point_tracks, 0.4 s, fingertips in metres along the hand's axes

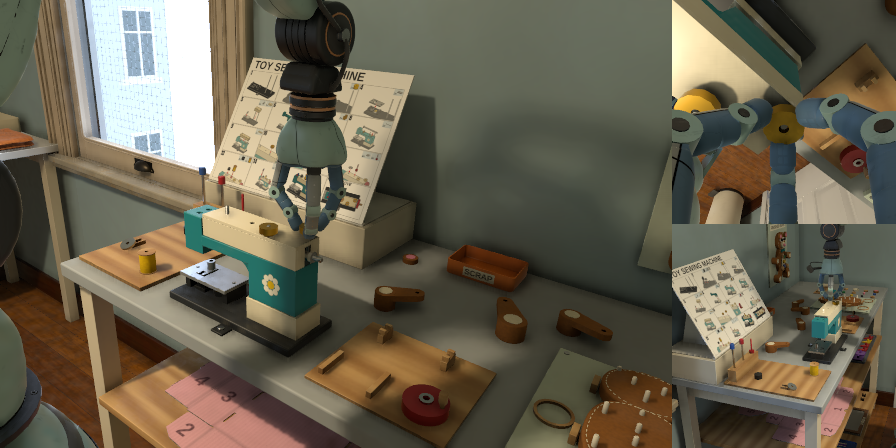R -38 0 723, -5 92 38, 93 18 -33, 19, tips 0 -17 145, 15 9 145, -16 9 145. Base. Camera 435, 5 -93 -37
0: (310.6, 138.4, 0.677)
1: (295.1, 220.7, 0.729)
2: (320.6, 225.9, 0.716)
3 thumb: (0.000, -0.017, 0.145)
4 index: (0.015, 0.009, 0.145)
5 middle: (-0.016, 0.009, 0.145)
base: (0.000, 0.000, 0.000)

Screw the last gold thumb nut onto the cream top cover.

0: (311.3, 139.5, 0.677)
1: (307.2, 221.0, 0.734)
2: (310.2, 227.6, 0.712)
3 thumb: (-0.001, 0.002, 0.135)
4 index: (-0.009, -0.002, 0.130)
5 middle: (0.009, -0.005, 0.129)
